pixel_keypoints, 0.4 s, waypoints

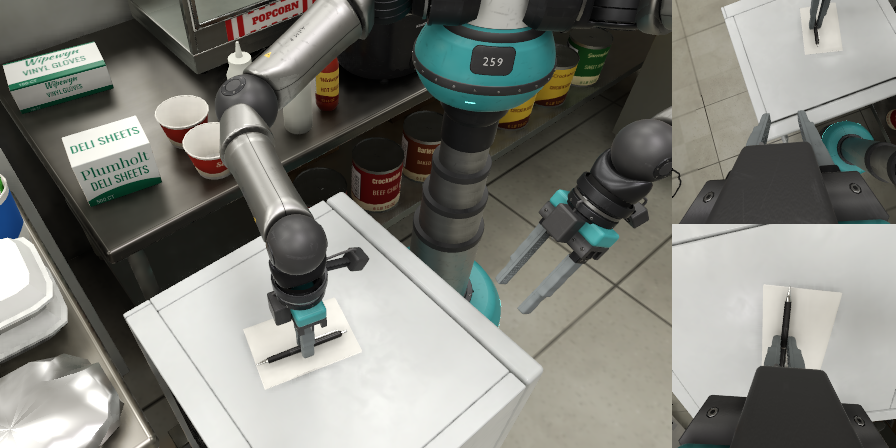R -45 174 822, 0 66 75, -40 -69 61, 9. L 236 86 741, -46 73 51, -39 -68 62, 40. Camera 1616, 0 -67 -75

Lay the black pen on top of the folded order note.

R465611505475700498463661511 L740497500665572500692623500
